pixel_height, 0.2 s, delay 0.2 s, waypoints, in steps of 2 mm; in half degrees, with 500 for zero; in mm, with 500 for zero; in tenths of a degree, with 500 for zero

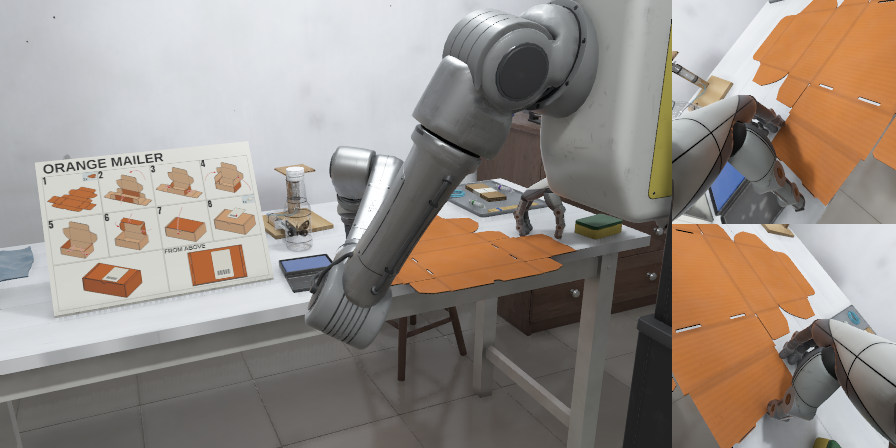R 463 493 1340, 8 99 -7, -72 10 69, 64, tips 12 11 134, 25 91 136, 6 91 135, -11 92 131. L 41 487 1169, -2 98 -17, -6 -17 -98, 101, tips 9 7 134, 25 -111 135, 7 -109 135, -11 -111 131. Base. Camera 1263, -1 32 95, 100 3 0

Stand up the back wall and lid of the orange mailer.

R547235383498488499501t500500500i501499500m500501500r500500500 L366267387498509500499t500500499i501504501m499501500r500500500 B500500500
